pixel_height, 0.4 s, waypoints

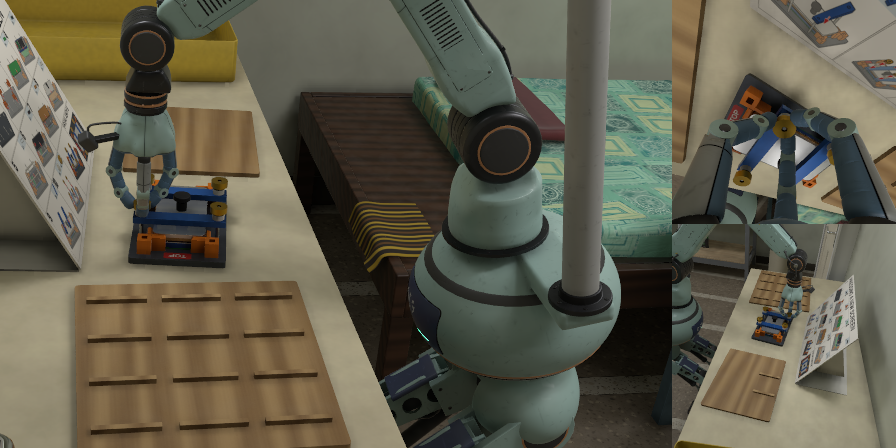R -202 769 1447, 0 100 0, -14 0 99, 19, tips 0 -17 146, 17 6 146, -11 12 146. Base. Camera 837, 5 47 88, 99 -11 0

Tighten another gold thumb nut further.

R141201068500514500486t500513494i479496490m511479490 B499500500
